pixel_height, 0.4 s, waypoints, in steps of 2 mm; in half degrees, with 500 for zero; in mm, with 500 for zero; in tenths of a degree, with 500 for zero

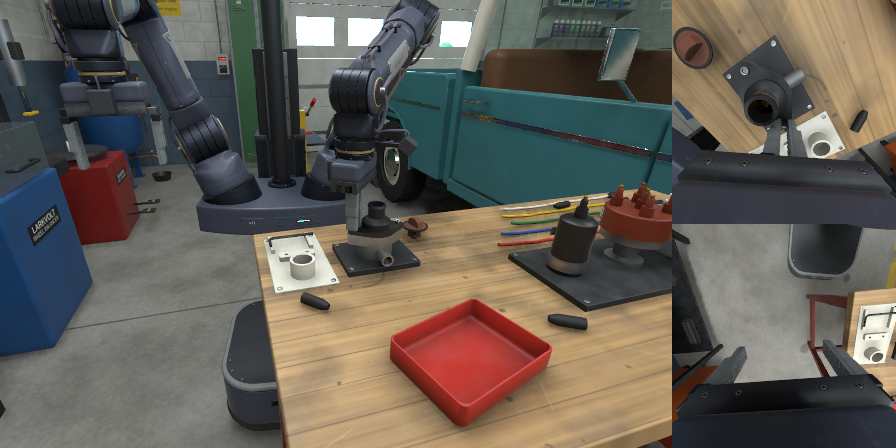R -359 149 598, 0 100 0, 96 0 27, 110. L 32 265 596, 0 100 0, -36 0 -93, 9. Base. Camera 1187, 0 41 91, 100 0 0

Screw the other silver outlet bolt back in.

R122158518 L353221461500503500515
